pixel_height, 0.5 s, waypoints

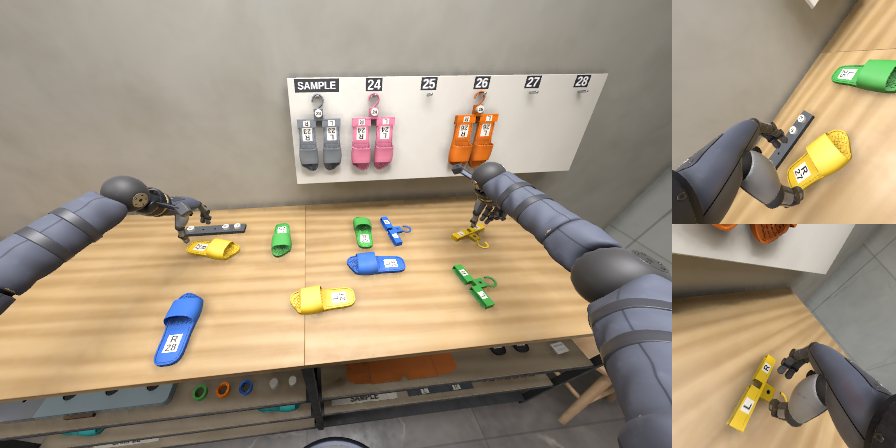R 473 467 570, 0 100 0, 90 0 44, 39, tips 15 20 124, 24 73 125, 6 74 125, -10 40 67, -21 39 59. L -412 435 496, -13 99 6, -21 3 -98, 68, tips 15 -5 124, 23 -89 126, 6 -88 125, -10 -40 66, -21 -39 60. Base. Head -1 40. Camera 541, 0 64 77, 100 0 0

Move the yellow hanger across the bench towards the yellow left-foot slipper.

R479220075500500500501t500500500m500499500r500500500l500500499 L193229089496495497501t500500500i500500500m500500500r500500499l500500500 B500500500
